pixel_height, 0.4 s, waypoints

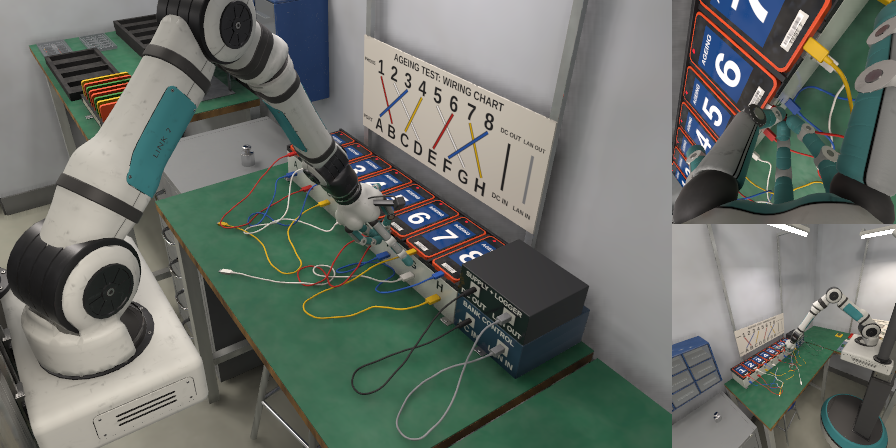R 86 756 1063, 44 85 28, -87 49 -11, 6, tips 0 -10 147, 112 -37 129, 7 8 147, -7 9 147, -113 -37 129. Base. Camera 861, -1 57 82, 100 1 0

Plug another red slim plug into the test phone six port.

R378233106500500500498i500500500m499500500r501499499l500500500 B500500500
